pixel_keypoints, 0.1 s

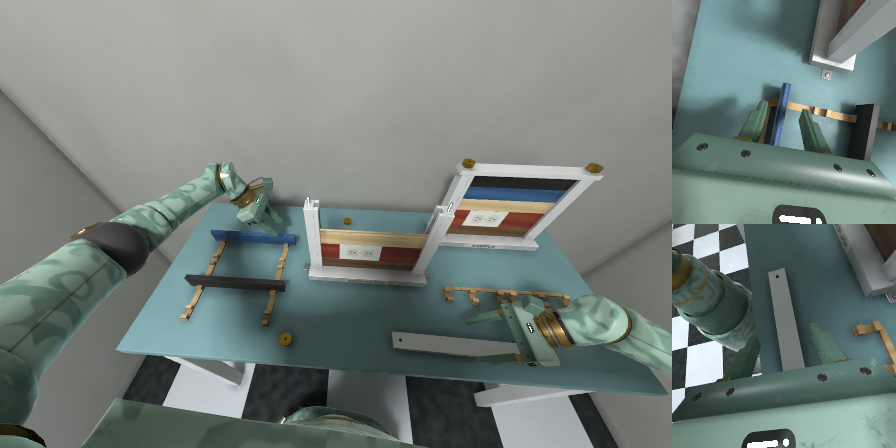R 319 260 506, -70 43 56, 9 -73 68, 70. L -191 7 713, 50 61 62, -7 74 -67, 45. Base. Camera 625, 0 -68 -74

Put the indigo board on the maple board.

R704657500 L412466505437514505442492505 B500500500
